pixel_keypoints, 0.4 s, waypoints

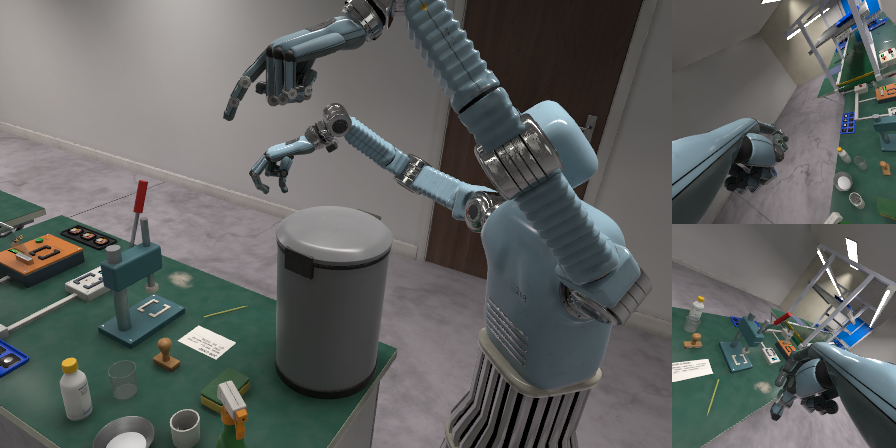R -165 -98 1343, -4 90 43, -100 -2 -5, 32, tips 16 63 127, 25 111 127, 7 112 127, -9 63 71, -21 61 62. L -78 -164 741, -6 90 43, 96 -6 27, 0, tips 34 -119 86, 32 -167 127, 6 -63 69, -9 -58 63, -21 -58 57. Camera 840, 6 -90 -43

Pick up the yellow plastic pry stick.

R415450544424511539408510543t500503499i500501500m499501500r500500501l501500500 L448205500453334500440334500i500500500m500501500r500500501l500500500
